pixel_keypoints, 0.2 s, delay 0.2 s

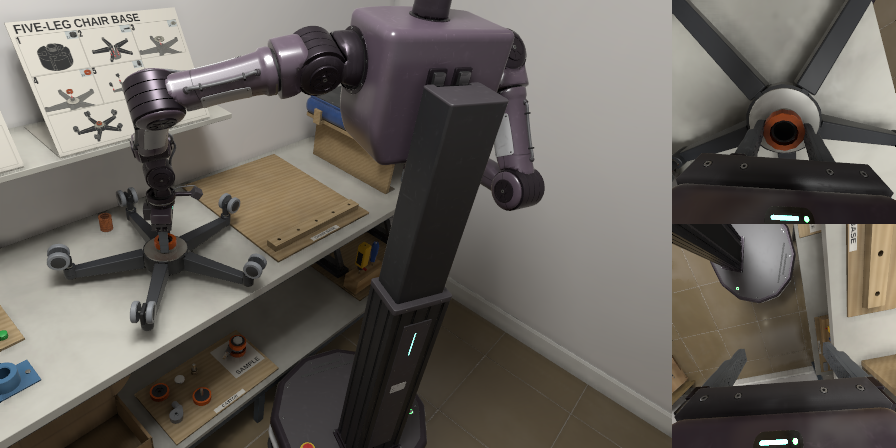R 252 -88 1530, -13 80 58, -64 -51 57, 110. L -453 44 1317, -12 80 58, 21 59 -78, 54. Base. Camera 961, 13 -80 -58

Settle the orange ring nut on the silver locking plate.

R589405500 L326464498329532501330510495 B500500500
